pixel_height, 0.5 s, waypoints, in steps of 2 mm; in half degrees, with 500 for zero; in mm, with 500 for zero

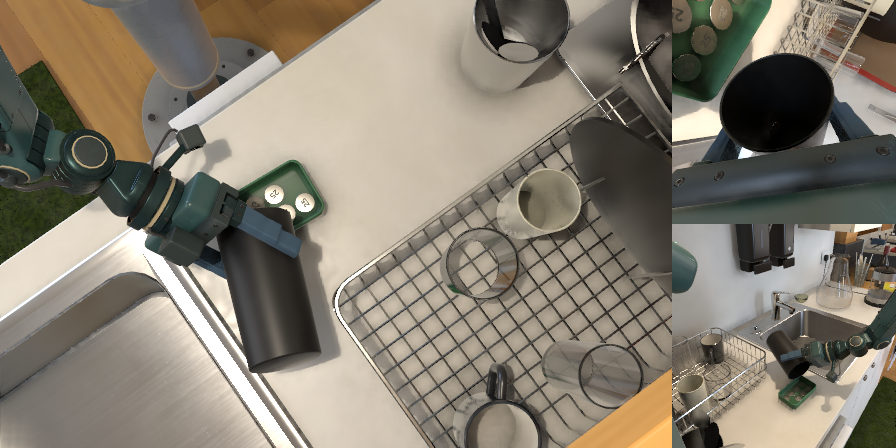R -80 830 53, 80 43 -42, 58 -75 32, 84. Camera 1826, 0 99 11, 100 0 0

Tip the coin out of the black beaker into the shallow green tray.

R264254499485500496490
